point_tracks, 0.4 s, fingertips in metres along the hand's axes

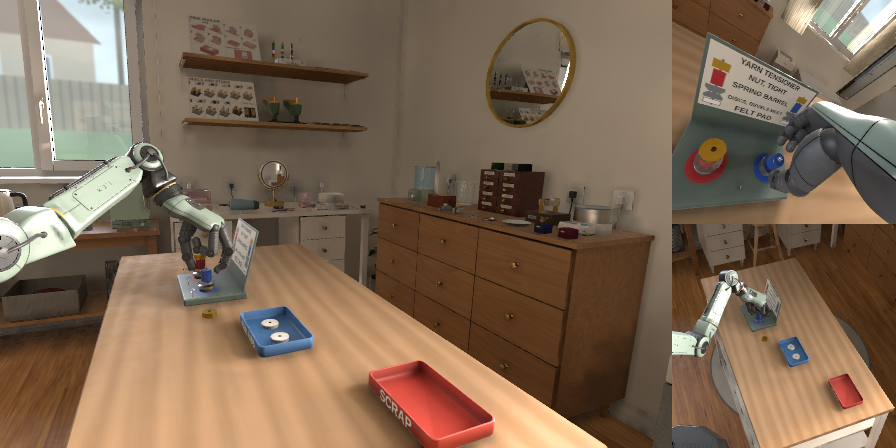R -302 92 926, -3 98 17, 100 3 0, 43, tips 19 25 148, 31 87 150, 8 87 150, -13 48 79. Base. Camera 345, 2 -98 -18
0: (203.0, 211.7, 0.905)
1: (191.1, 262.5, 0.926)
2: (218.3, 263.2, 0.926)
3 thumb: (0.019, 0.025, 0.148)
4 index: (0.031, 0.087, 0.150)
5 middle: (0.008, 0.087, 0.150)
6 ring: (-0.013, 0.048, 0.079)
base: (0.000, 0.000, 0.000)

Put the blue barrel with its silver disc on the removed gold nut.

0: (203.6, 226.3, 0.911)
1: (191.7, 276.5, 0.932)
2: (218.8, 277.2, 0.932)
